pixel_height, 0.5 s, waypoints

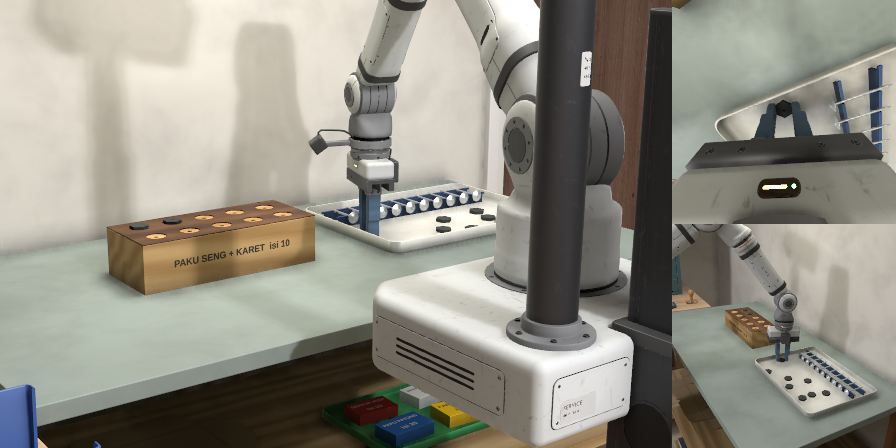R 56 487 1789, 0 100 -1, -28 1 96, 22. Base. Camera 506, 0 26 97, 100 0 0

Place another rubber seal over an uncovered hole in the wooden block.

R358185092501528499494 B500500500
